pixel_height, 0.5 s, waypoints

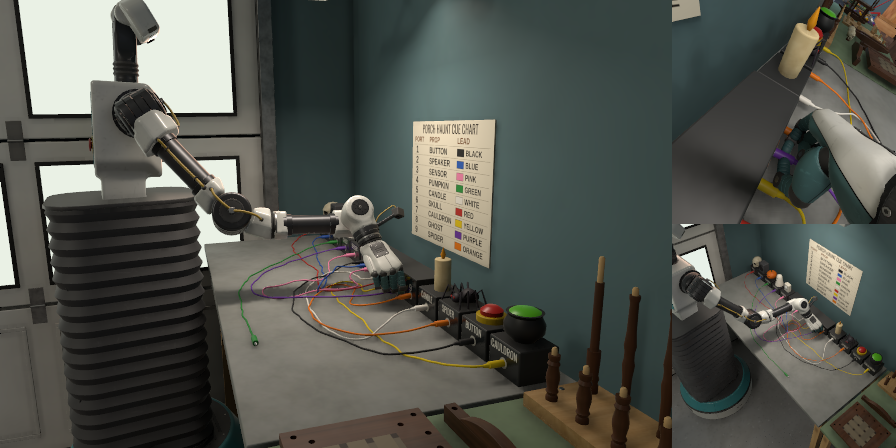R 137 405 1172, 20 97 10, 35 3 -94, 0, tips 17 36 105, 19 55 108, 6 45 63, -10 43 56, -22 42 51. Base. Camera 419, 0 19 98, 100 2 0

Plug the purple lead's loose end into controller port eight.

R398293015501511499500t505524484i505479483m500500500r499500500l501499500 B500500500
